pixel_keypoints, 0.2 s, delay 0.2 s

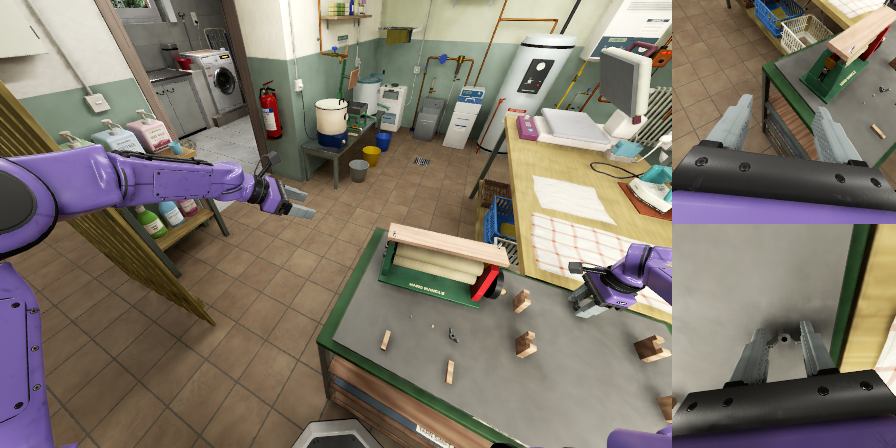R 707 237 650, 0 72 69, 30 -66 69, 39. L -84 -53 624, 77 20 61, 36 65 -67, 70. Base. Camera 1501, 0 -72 -69

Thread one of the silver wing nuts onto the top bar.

R781582482748628489740605481 L428452500 B500500500
